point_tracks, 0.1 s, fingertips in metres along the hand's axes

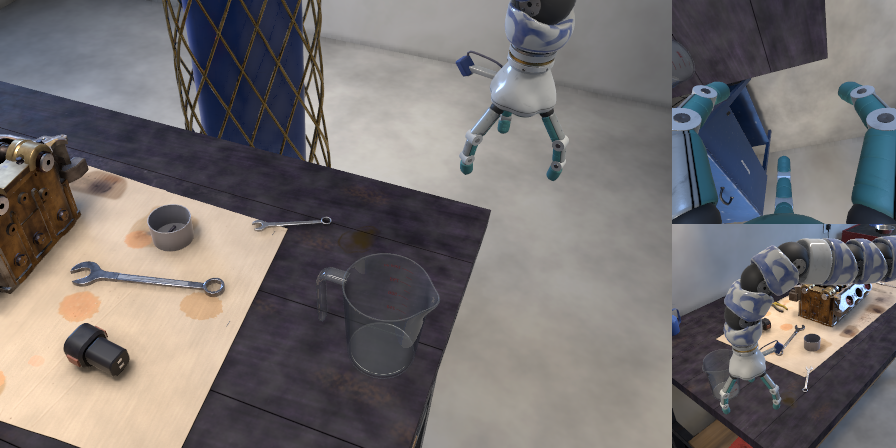R 254 -105 963, -1 72 69, 91 -28 30, 124, tips 0 -70 147, 61 35 147, -61 35 147. Camera 798, 1 -72 -69
0: (524.1, 81.5, 0.879)
1: (465.7, 164.4, 0.941)
2: (546.8, 140.4, 0.984)
3 thumb: (0.000, -0.070, 0.147)
4 index: (0.061, 0.035, 0.147)
5 middle: (-0.061, 0.035, 0.147)

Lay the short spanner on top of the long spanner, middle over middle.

0: (508.9, 87.6, 0.886)
1: (458.4, 170.1, 0.947)
2: (526.9, 145.7, 0.991)
3 thumb: (0.000, -0.064, 0.147)
4 index: (0.051, 0.030, 0.147)
5 middle: (-0.051, 0.030, 0.147)
